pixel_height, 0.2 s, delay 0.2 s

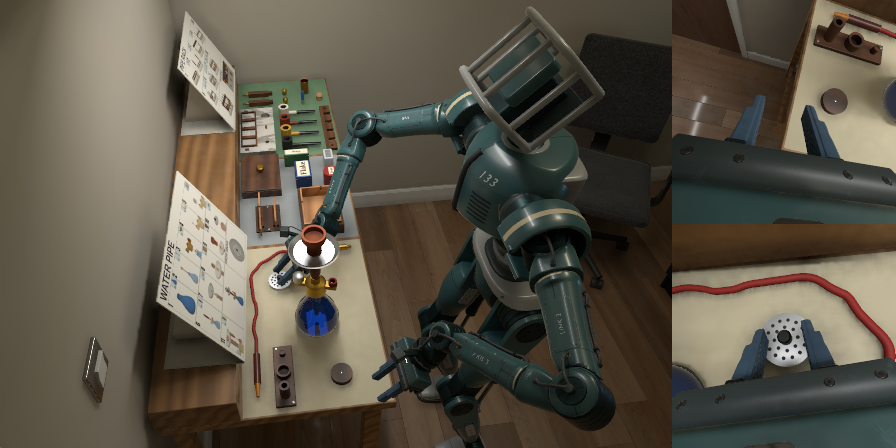R -163 1261 1041, -64 74 -22, -32 1 95, 40. L 100 1157 632, -63 77 -11, -18 0 98, 44. Base. Camera 1291, 0 71 70, 100 0 0

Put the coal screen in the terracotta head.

R279274030500500500462 L380385134
